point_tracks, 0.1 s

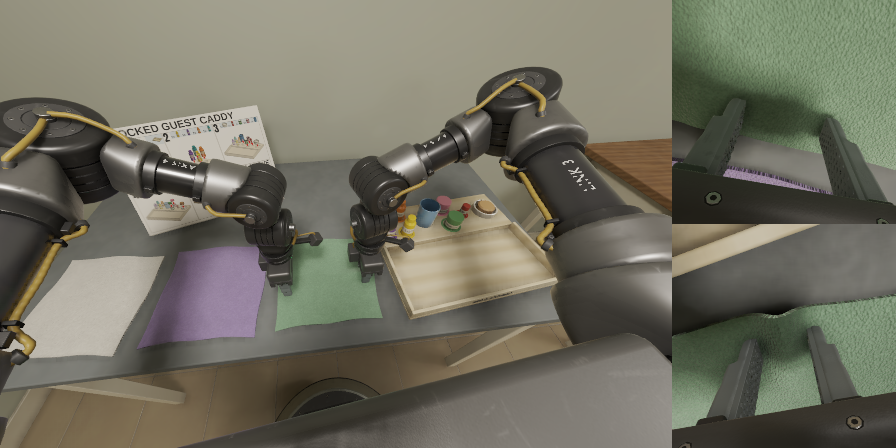R 74 125 608, 0 66 75, 13 75 -65, 36. L -124 141 587, 0 65 76, 13 75 -65, 59. Base. Head -11 49. Camera 556, 0 -66 -75
0: (367.5, 243.3, 0.518)
1: (360.7, 261.1, 0.626)
2: (365.1, 279.6, 0.590)
10: (277.8, 252.1, 0.496)
11: (286.5, 292.9, 0.561)
12: (286.7, 265.0, 0.612)
base: (0.000, 0.000, 0.000)
head: (-0.200, 0.850)

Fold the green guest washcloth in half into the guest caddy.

0: (367.5, 243.3, 0.519)
1: (360.6, 261.0, 0.628)
2: (365.0, 279.5, 0.591)
10: (276.9, 250.5, 0.492)
11: (285.7, 292.9, 0.555)
12: (286.0, 263.1, 0.610)
